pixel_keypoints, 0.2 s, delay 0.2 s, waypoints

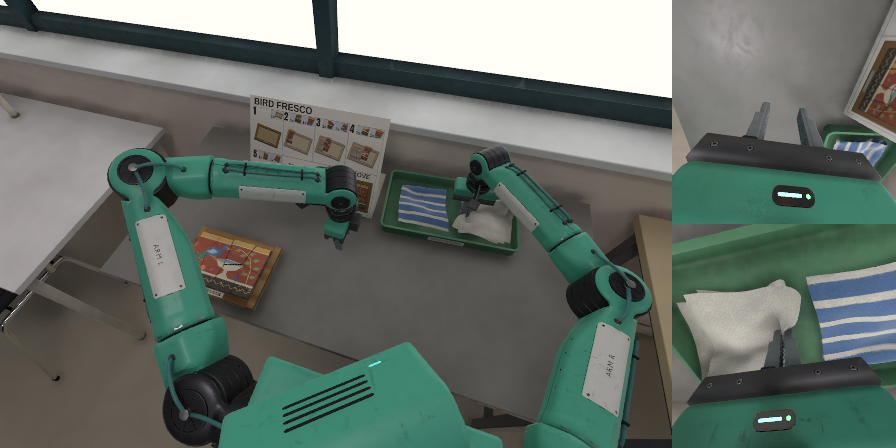R 389 -37 974, 5 55 83, -97 -18 18, 3. L 18 37 844, 5 54 84, 36 -79 49, 40. Base. Camera 838, -4 -55 -84

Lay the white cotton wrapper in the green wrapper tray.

R636444509629483507618480508 L504480500510506500502534500 B500500500
